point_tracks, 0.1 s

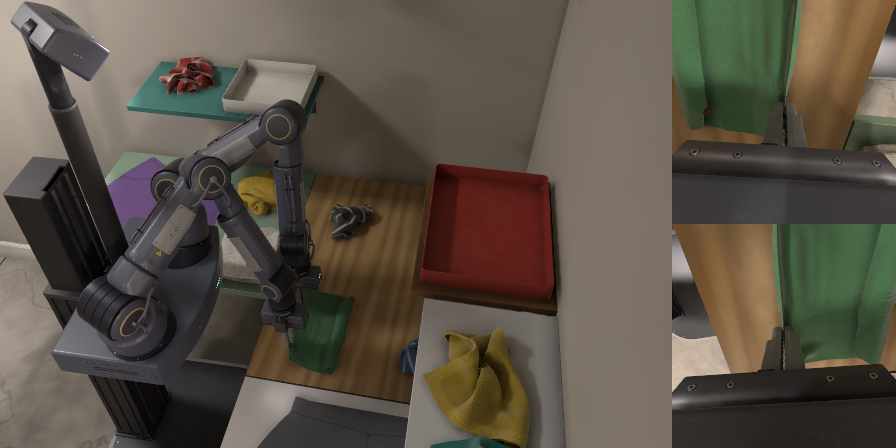R -123 300 1654, 7 72 69, 97 10 -21, 2. L -91 208 1747, 7 72 69, -97 -10 21, 2. Base. Camera 2154, -2 -71 -70
0: (282.7, 307.5, 1.572)
1: (284.6, 335.5, 1.657)
2: (292.6, 336.6, 1.652)
10: (297.7, 268.6, 1.665)
11: (298.8, 296.8, 1.750)
12: (306.4, 297.8, 1.745)
base: (0.000, 0.000, 0.000)

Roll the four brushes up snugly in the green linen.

0: (284.5, 303.0, 1.555)
1: (286.8, 331.5, 1.640)
2: (295.5, 332.7, 1.635)
10: (299.4, 263.9, 1.648)
11: (300.9, 292.7, 1.733)
12: (309.2, 293.7, 1.728)
